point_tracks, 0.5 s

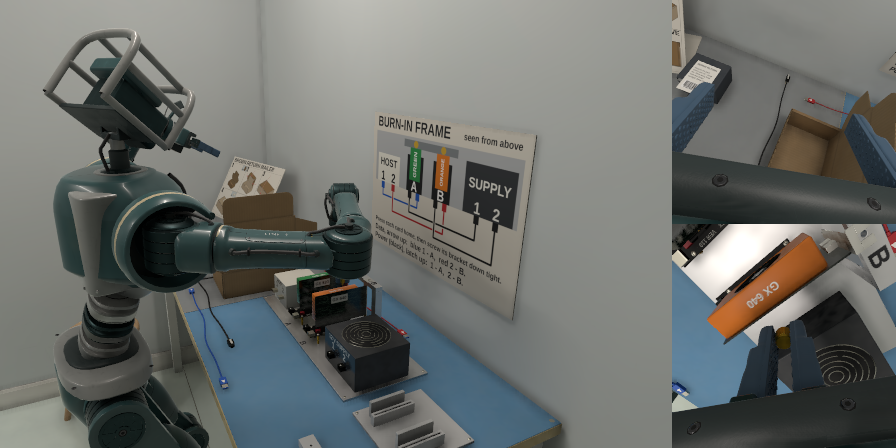R 16 133 1184, -1 96 29, 100 -1 4, 12. L -400 -229 1478, 68 33 66, 61 24 -75, 110. Base. Camera 669, 0 -95 -31
0: (342.1, 230.5, 1.149)
1: (335.2, 276.4, 1.184)
2: (348.0, 276.2, 1.185)
10: (171.4, 132.0, 1.399)
11: (215.2, 152.0, 1.429)
12: (198.1, 147.0, 1.527)
base: (0.000, 0.000, 0.000)

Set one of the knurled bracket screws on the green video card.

0: (348.3, 212.3, 1.249)
1: (344.4, 255.4, 1.282)
2: (351.1, 254.4, 1.289)
10: (171.4, 132.0, 1.399)
11: (215.2, 152.1, 1.429)
12: (198.0, 147.0, 1.527)
